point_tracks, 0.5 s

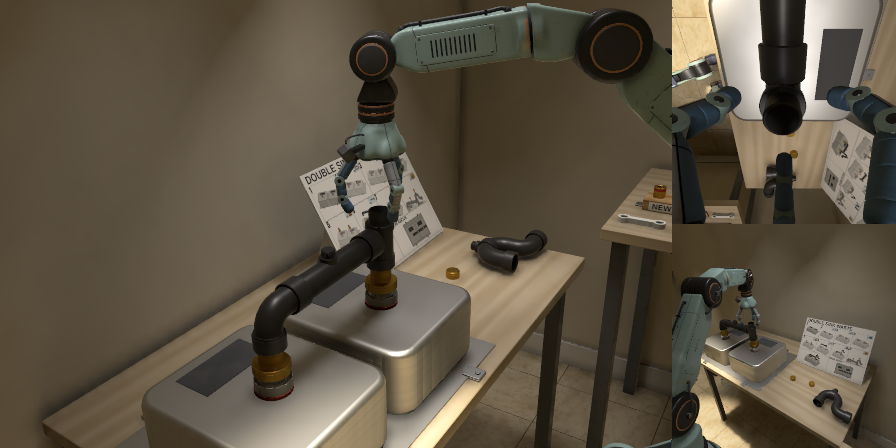R 73 -33 1119, 5 92 38, -41 -33 85, 84, tips 0 -50 147, 43 25 147, -43 25 147. Base. Camera 725, -5 -92 -39
0: (375.8, 135.9, 1.073)
1: (392.2, 213.4, 1.074)
2: (363.9, 194.8, 1.163)
3: (0.000, -0.050, 0.147)
4: (0.043, 0.025, 0.147)
5: (-0.043, 0.025, 0.147)
base: (0.000, 0.000, 0.000)

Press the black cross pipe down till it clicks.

0: (376.7, 182.6, 1.105)
1: (392.6, 257.7, 1.107)
2: (365.1, 236.3, 1.196)
3: (0.000, -0.051, 0.146)
5: (-0.044, 0.025, 0.147)
